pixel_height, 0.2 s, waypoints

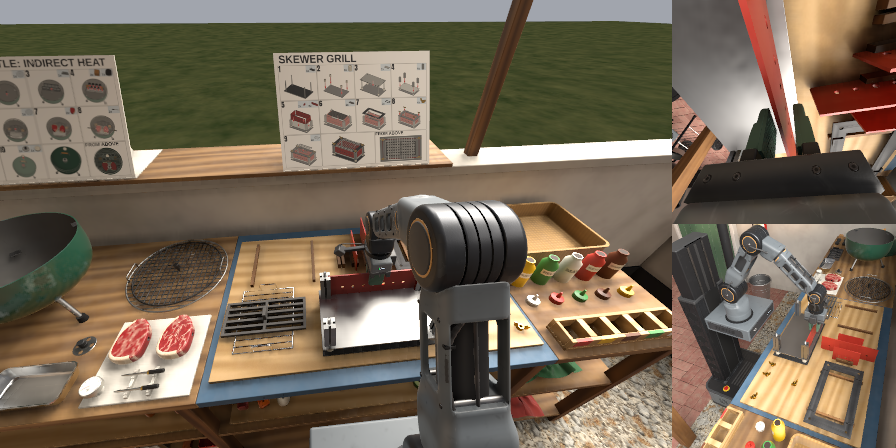R 109 592 489, -1 100 0, -11 0 99, 24. Base. Camera 718, 0 63 77, 100 0 0

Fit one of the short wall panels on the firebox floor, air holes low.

R373275126500499500500 B500500501
